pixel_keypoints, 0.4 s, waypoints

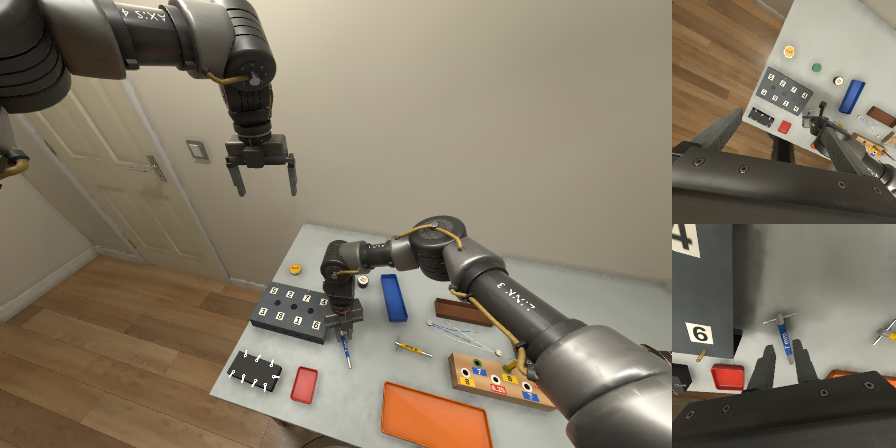R 25 343 687, 6 90 44, 97 -15 17, 25. L -159 -80 523, 0 76 65, 100 -1 2, 110. Base. Camera 758, 0 -76 -65

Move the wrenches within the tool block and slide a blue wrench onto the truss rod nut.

R506634529501677527515672527 L419371500 B500500500
